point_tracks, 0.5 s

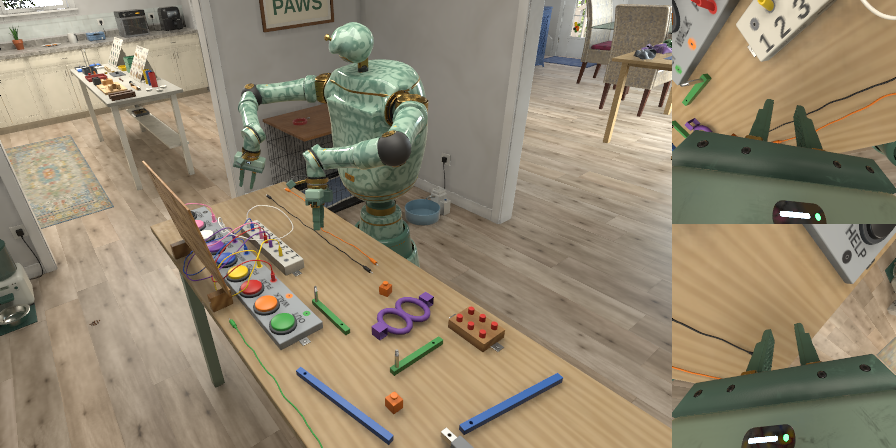R -349 -155 1749, -23 82 53, -97 -22 -7, 30. L -55 4 1431, 2 97 22, 25 -22 94, 30. Base. Camera 836, -6 -86 -50
0: (249.5, 155.8, 1.685)
1: (251.8, 184.8, 1.751)
2: (239.3, 181.8, 1.748)
10: (316.5, 186.9, 1.404)
11: (319.9, 222.4, 1.454)
12: (315.4, 225.9, 1.408)
base: (0.000, 0.000, 0.000)

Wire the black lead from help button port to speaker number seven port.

0: (256.5, 157.0, 1.692)
1: (259.5, 180.6, 1.785)
2: (246.9, 179.7, 1.771)
10: (325.9, 193.2, 1.387)
11: (339.0, 228.5, 1.423)
12: (330.8, 232.4, 1.382)
